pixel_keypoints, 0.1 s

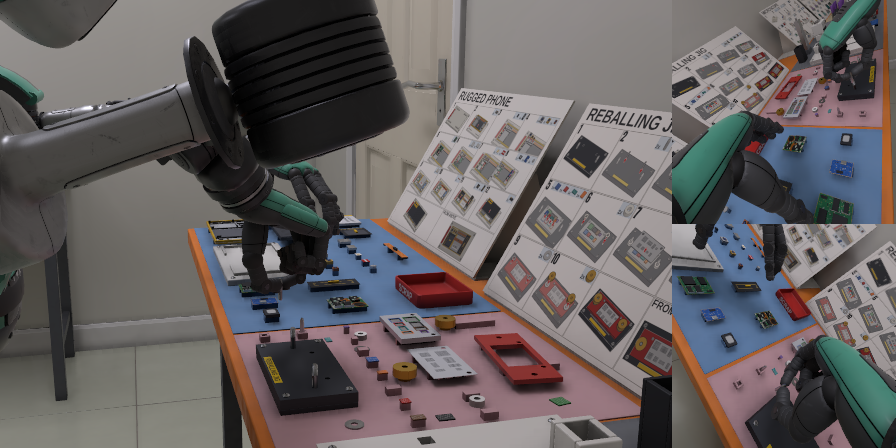R -58 79 896, 3 97 24, 72 -19 67, 0, tips 18 37 106, 19 53 108, 7 44 68, -10 41 61, -21 40 55. L -66 12 1100, 8 99 -8, -79 11 60, 96, tips 15 12 123, 21 -106 124, 4 -106 125, -13 -107 122, -28 -104 102. Base. Camera 335, 0 -98 -21

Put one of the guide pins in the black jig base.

R466457462463622463477616463t500502499i501498499m500500500r500500500l500500500 L445384500421518500484506500 B500500500
